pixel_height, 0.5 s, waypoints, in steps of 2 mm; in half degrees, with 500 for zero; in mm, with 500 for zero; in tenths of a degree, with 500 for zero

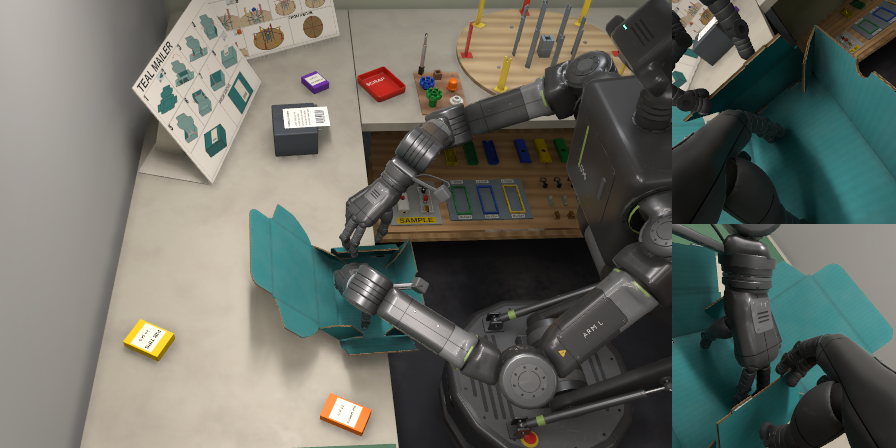R 85 1048 872, -10 99 -7, -81 -12 -57, 50, tips 15 13 124, 25 82 126, 5 75 124, -10 40 66, -21 39 60. L 77 1147 794, -2 100 2, 12 2 -99, 96, tips 16 7 123, 23 -104 125, 6 -105 125, -10 -41 66, -21 -39 60. Base. Camera 1922, 2 75 66, 100 -2 0

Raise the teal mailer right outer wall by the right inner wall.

R364194456496493505504t500500500i498497500m503510502l500500500 L361305381496501498498t498499500i500500500m502503502r500500499l500500500 B500500500
